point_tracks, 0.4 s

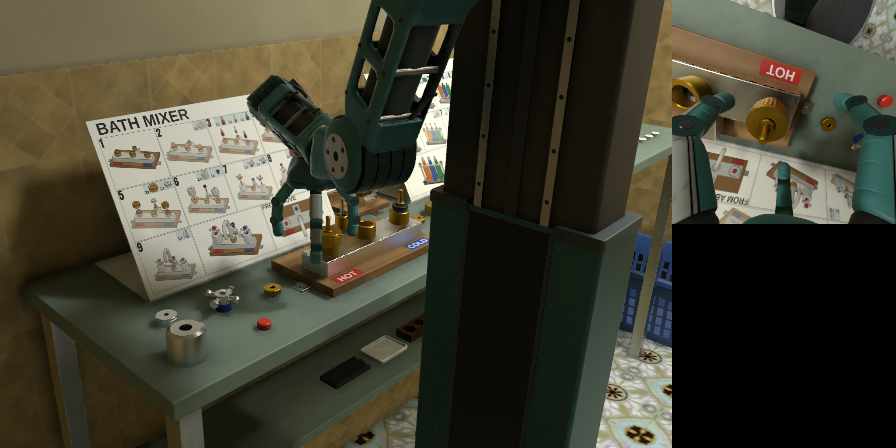R -34 21 1124, -1 93 38, -85 19 -50, 125, tips 0 -71 153, 62 36 153, -61 35 153. Base. Camera 526, 1 -92 -38
0: (314.5, 166.6, 1.078)
1: (351.0, 227.0, 1.160)
2: (275.6, 244.8, 1.087)
3: (0.000, -0.071, 0.153)
4: (0.062, 0.036, 0.153)
5: (-0.061, 0.035, 0.153)
base: (0.000, 0.000, 0.000)

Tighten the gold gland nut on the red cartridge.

0: (318.9, 166.0, 1.081)
1: (340.8, 225.0, 1.168)
2: (295.0, 245.6, 1.085)
3: (0.000, -0.060, 0.153)
4: (0.045, 0.026, 0.153)
5: (-0.045, 0.026, 0.153)
